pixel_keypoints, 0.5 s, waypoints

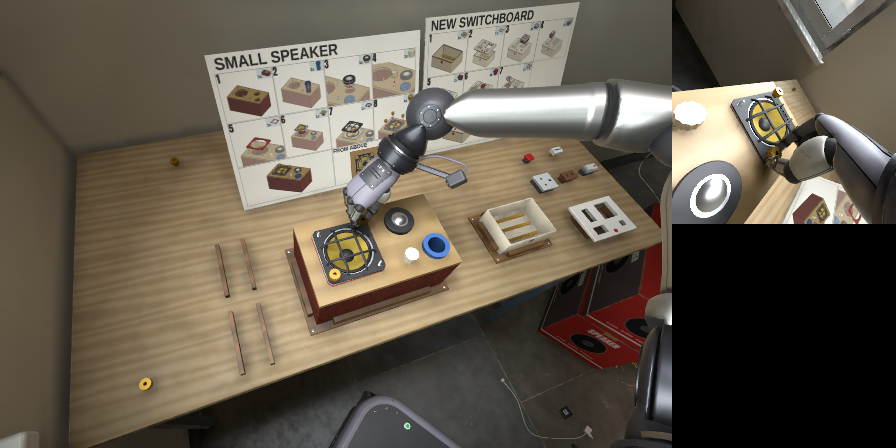R 45 -9 583, -9 52 85, -82 45 -36, 4, tips 13 27 104, 13 50 105, 6 37 53, -8 35 48. Base. Camera 630, 9 -52 -85

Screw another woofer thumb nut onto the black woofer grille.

R538424498529488496520494501t504531484i505472484m500500499r500500500 B500500500
